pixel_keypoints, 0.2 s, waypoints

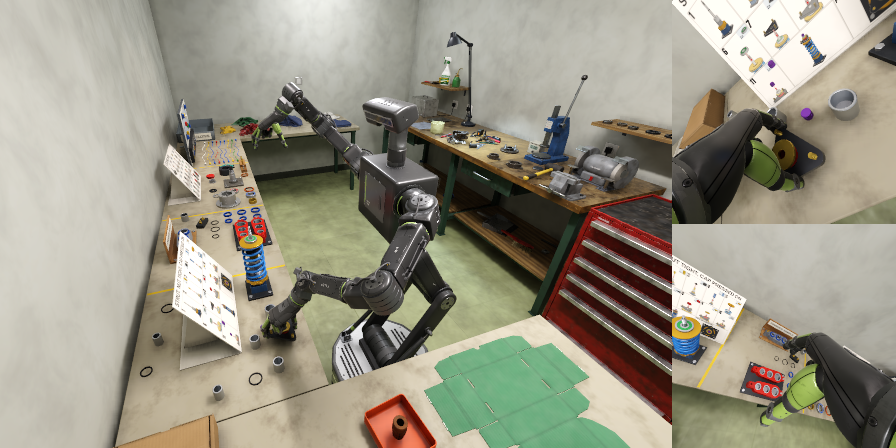R -268 -318 1324, 0 86 52, -99 8 -13, 96, tips 15 -13 123, 24 106 124, 6 106 125, -10 41 66, -22 39 60. L -187 365 1121, 0 86 51, 95 -16 28, 80, tips 16 -2 125, 24 -97 127, 5 -97 125, -10 -40 61, -21 -40 55. Base. Camera 929, 0 -86 -51

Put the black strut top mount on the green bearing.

R431338500448381500420384500t500500500i500500500m500500500r500500500l500500500 L440601489455636488431646491t501466497i498513502m501520499r500500498l501500499 B500500500
